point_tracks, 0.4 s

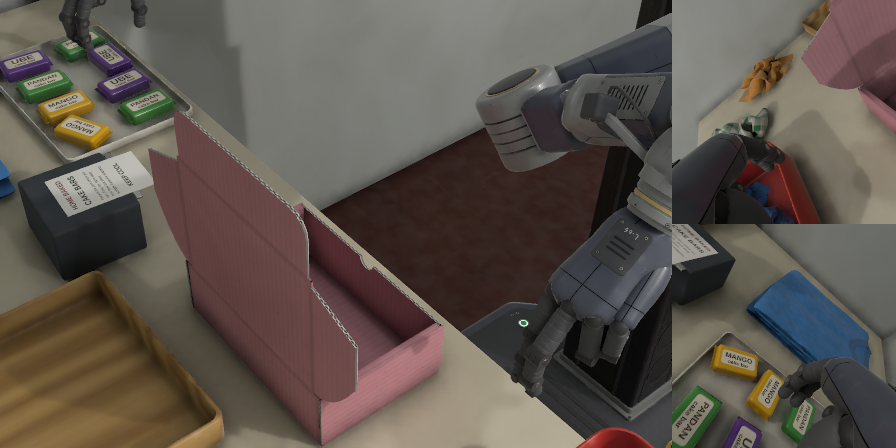R -317 -275 1409, 0 74 67, -76 43 -48, 73, tips 15 3 125, 23 90 125, 6 91 125, -10 40 66, -21 39 60. L 210 106 874, 0 74 67, 79 -41 45, 96, tips 15 12 123, 23 -106 124, 6 -106 125, -10 -40 66, -22 -39 60. Base. Camera 846, 0 -74 -67
0: (97.1, -50.3, 1.328)
1: (138.9, 17.3, 1.431)
2: (81.7, 39.6, 1.386)
3: (0.015, 0.003, 0.125)
4: (0.023, 0.090, 0.125)
5: (0.006, 0.091, 0.125)
6: (-0.010, 0.040, 0.066)
7: (-0.021, 0.039, 0.060)
10: (597.2, 243.7, 0.794)
11: (617.7, 313.8, 0.901)
12: (527.1, 375.2, 0.848)
13: (0.015, 0.012, 0.123)
14: (0.023, -0.106, 0.124)
15: (0.006, -0.106, 0.125)
16: (-0.010, -0.040, 0.066)
17: (-0.022, -0.039, 0.060)
base: (0.000, 0.000, 0.000)

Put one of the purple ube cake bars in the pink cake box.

0: (99.8, -37.0, 1.342)
1: (141.4, 29.0, 1.444)
2: (84.1, 51.7, 1.400)
4: (0.023, 0.091, 0.125)
5: (0.007, 0.091, 0.125)
10: (596.8, 243.6, 0.794)
11: (617.5, 313.7, 0.901)
12: (526.8, 375.1, 0.848)
17: (-0.021, -0.039, 0.061)
